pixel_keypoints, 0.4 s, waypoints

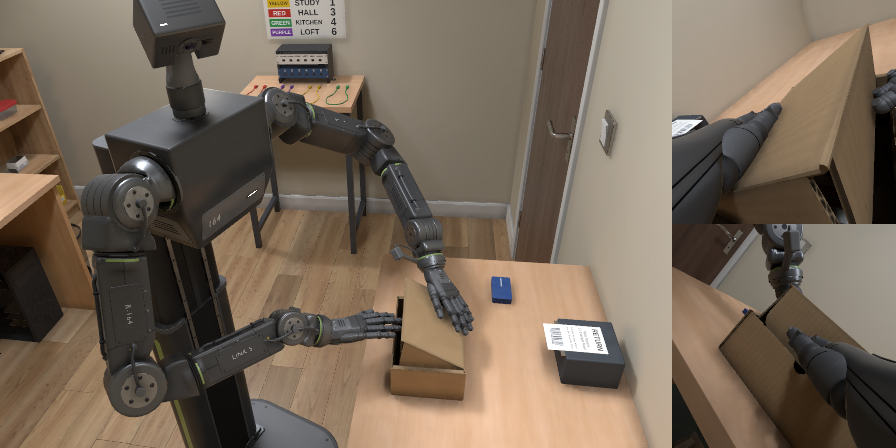R 64 259 1180, 46 66 59, 84 -54 -5, 25, tips 46 87 62, 22 121 81, 4 128 86, -14 120 84, -33 103 72. L 216 217 1217, -17 96 23, -56 -29 78, 23, tips 47 -87 62, 22 -120 82, 5 -127 87, -15 -122 82, -33 -104 71. Base. Camera 912, -6 -84 -54

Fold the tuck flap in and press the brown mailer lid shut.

R500628499515684500535667500t500500500i499500500m496501498r498504493l500500500 L600574506593646502600653511t499500501i497511510m499502503r501501500l500501500 B500500500
